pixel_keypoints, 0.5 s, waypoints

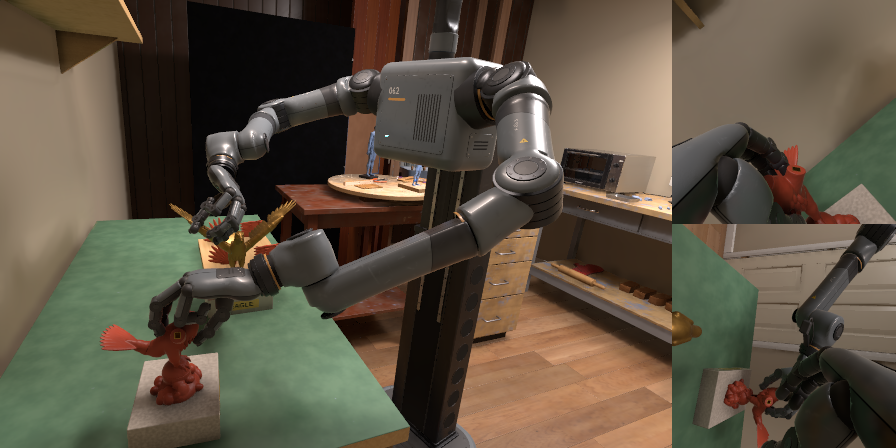R -251 13 735, -47 77 -43, 83 22 -52, 43, tips 17 17 123, 26 77 125, 6 76 124, -13 40 67. L -231 160 574, -52 85 10, 80 45 39, 40, tips 16 -20 123, 26 -75 125, 6 -77 125, -14 -43 57. Base. Camera 476, 7 -96 -29

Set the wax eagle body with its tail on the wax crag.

R406441499361504498380514502t500500500i500500500m500500500r500500500 L386558501367668502326646499t500502500i500497500m500499500r500501504 B500500500
